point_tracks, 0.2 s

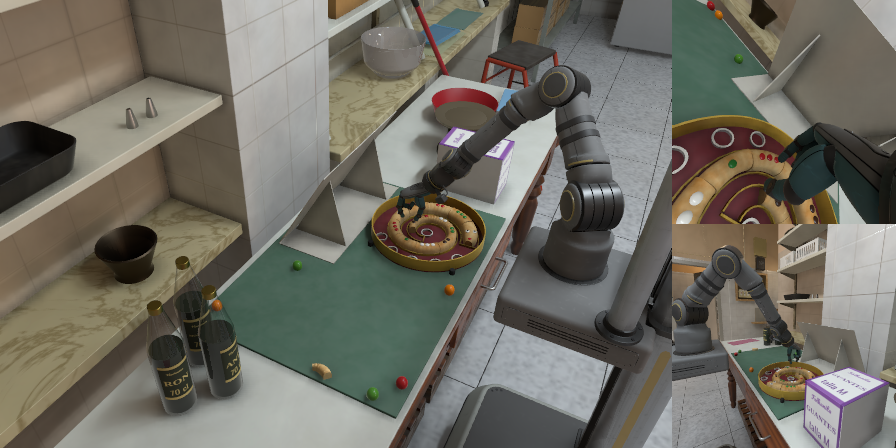R 203 -23 1602, 0 80 60, -91 -26 33, 15, tips 13 20 104, 13 59 105, 5 36 62. Base. Camera 1045, 0 -79 -61
0: (412.0, 178.2, 1.529)
1: (414.4, 216.4, 1.596)
2: (402.5, 213.2, 1.608)
3: (0.013, 0.020, 0.104)
4: (0.013, 0.059, 0.105)
5: (0.005, 0.036, 0.062)
base: (0.000, 0.000, 0.000)

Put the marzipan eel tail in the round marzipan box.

0: (402.7, 189.0, 1.472)
1: (405.7, 228.3, 1.538)
2: (392.9, 226.3, 1.545)
